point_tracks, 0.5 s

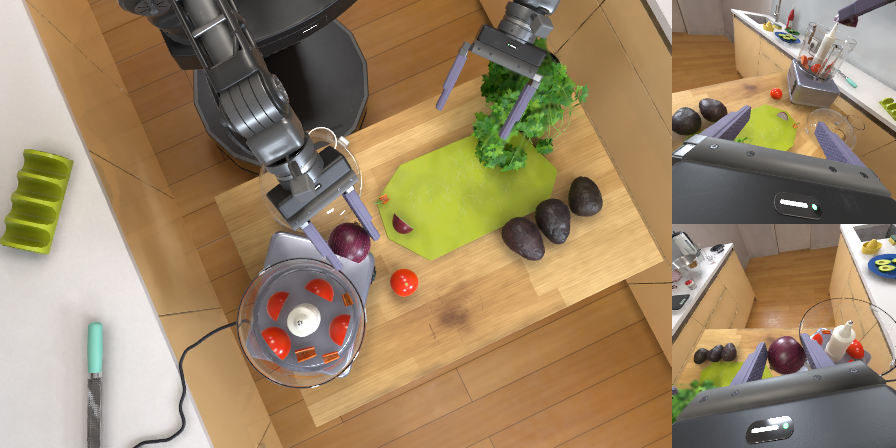R 24 32 834, 47 68 57, -78 62 -9, 58. L 239 -186 992, -38 84 39, -92 -40 -2, 110. Camera 1179, 0 -12 -99
0: (311.1, 186.1, 0.765)
1: (372.4, 228.1, 0.837)
2: (330.7, 261.3, 0.830)
10: (506.2, 49.7, 0.946)
11: (438.2, 100.7, 0.991)
12: (506.3, 131.0, 0.993)

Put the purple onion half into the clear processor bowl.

0: (258.1, 230.6, 0.735)
1: (310.1, 271.2, 0.825)
2: (267.5, 292.9, 0.821)
10: (506.1, 49.7, 0.946)
11: (438.1, 100.8, 0.991)
12: (506.3, 131.0, 0.993)
